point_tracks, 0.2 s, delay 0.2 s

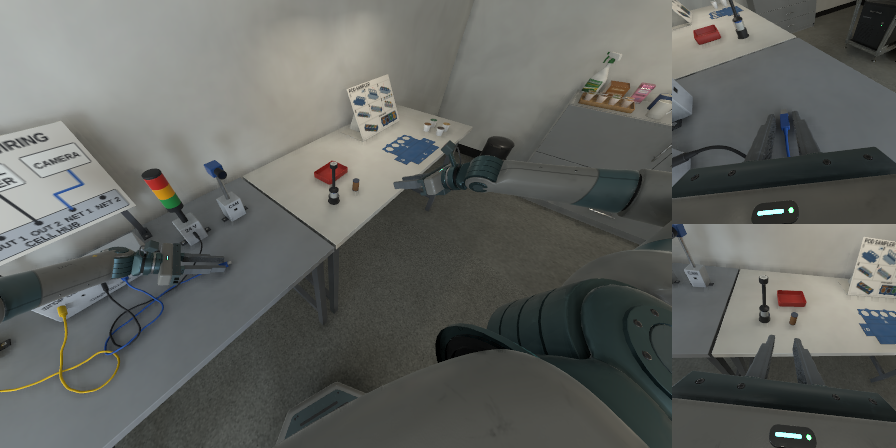R 224 -140 761, -51 -8 86, 78 -46 42, 34. L -398 138 772, 74 13 66, 43 66 -62, 32. Base. Head -26 47. Camera 679, 0 -68 -73
0: (432.1, 178.5, 0.658)
1: (395.6, 184.7, 0.749)
2: (406.1, 178.7, 0.772)
10: (177.5, 262.5, 0.694)
11: (220.3, 268.9, 0.756)
12: (218.7, 257.4, 0.788)
base: (0.000, 0.000, 0.000)
head: (-0.460, 0.820)

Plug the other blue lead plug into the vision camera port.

0: (432.1, 178.5, 0.658)
1: (395.6, 184.7, 0.749)
2: (406.2, 178.6, 0.772)
10: (177.4, 262.9, 0.693)
11: (219.7, 265.5, 0.766)
12: (219.1, 261.0, 0.778)
